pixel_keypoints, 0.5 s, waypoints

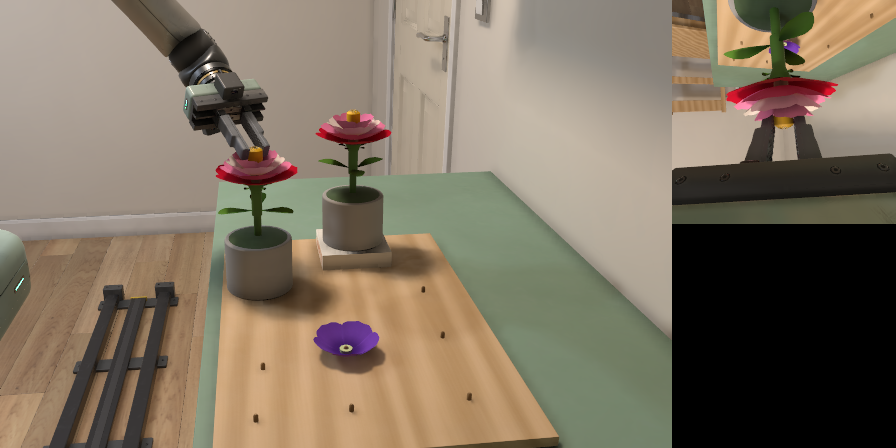R -117 -107 992, 47 72 -51, 84 -20 50, 20. Base. Camera 1275, 0 -93 -37

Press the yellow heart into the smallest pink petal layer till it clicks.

R382296499399380496431372501 B500500500
